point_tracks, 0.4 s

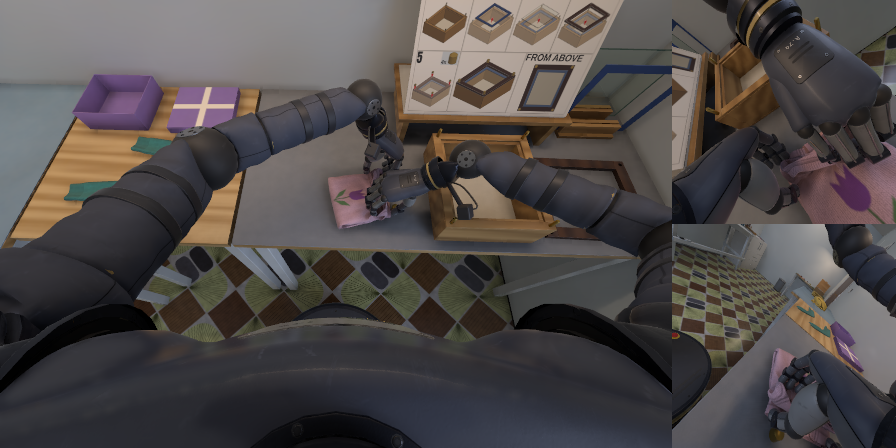R 120 -33 663, -17 41 89, -98 -3 -18, 36, tips 15 21 124, 21 72 125, 4 72 125, -13 72 121, -27 75 109. L 108 -140 709, -24 41 88, -97 -6 -24, 36, tips 15 -21 124, 21 -72 125, 4 -72 125, -13 -72 121, -27 -75 109. Base. Head 0 66. Camera 1409, 0 -41 -91
0: (403.1, 183.3, 0.556)
1: (394.4, 210.2, 0.668)
2: (372.7, 209.2, 0.658)
3: (0.015, 0.021, 0.124)
4: (0.021, 0.072, 0.125)
5: (0.004, 0.072, 0.125)
6: (-0.013, 0.072, 0.121)
7: (-0.027, 0.075, 0.109)
10: (395.8, 138.9, 0.604)
11: (365.9, 169.0, 0.703)
12: (385.8, 171.3, 0.716)
13: (0.015, -0.021, 0.124)
14: (0.021, -0.072, 0.125)
15: (0.004, -0.072, 0.125)
16: (-0.013, -0.072, 0.121)
17: (-0.027, -0.075, 0.109)
base: (0.000, 0.000, 0.000)
head: (-0.001, 1.151)

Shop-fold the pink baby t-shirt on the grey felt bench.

0: (401.6, 183.7, 0.554)
1: (396.4, 210.1, 0.666)
2: (374.2, 209.8, 0.660)
3: (0.015, 0.020, 0.124)
5: (0.004, 0.073, 0.126)
10: (393.6, 139.9, 0.603)
11: (367.2, 170.7, 0.705)
12: (387.5, 172.0, 0.715)
14: (0.021, -0.072, 0.126)
15: (0.004, -0.073, 0.125)
head: (0.001, 1.150)
